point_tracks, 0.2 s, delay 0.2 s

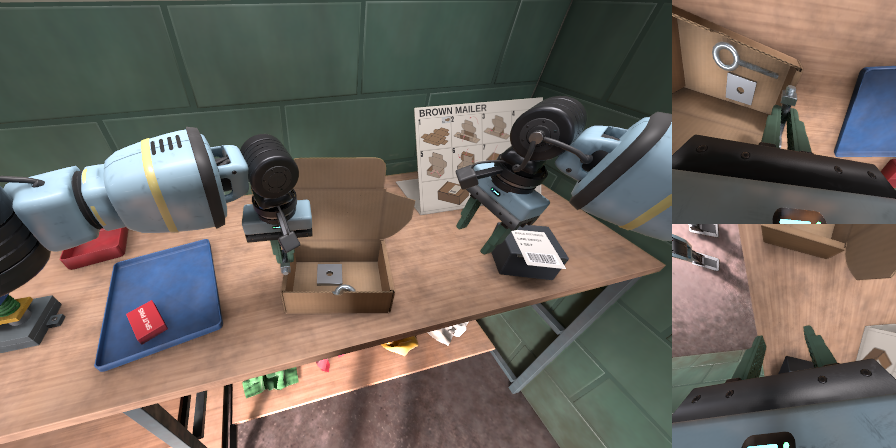R 256 19 522, -10 70 71, -41 -68 61, 54. L -100 61 557, -2 69 72, -99 9 -11, 10. Base. Head 0 40. Camera 526, 0 -77 -64
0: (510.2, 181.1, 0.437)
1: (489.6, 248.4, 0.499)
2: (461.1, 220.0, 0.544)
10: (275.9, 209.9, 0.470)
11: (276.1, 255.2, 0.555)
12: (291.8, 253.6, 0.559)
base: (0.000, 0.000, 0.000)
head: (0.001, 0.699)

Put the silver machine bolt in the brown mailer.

0: (510.2, 181.3, 0.437)
1: (489.6, 248.6, 0.499)
2: (461.1, 220.1, 0.544)
10: (335.1, 208.9, 0.476)
11: (329.7, 253.2, 0.563)
12: (339.7, 252.7, 0.564)
head: (0.003, 0.699)
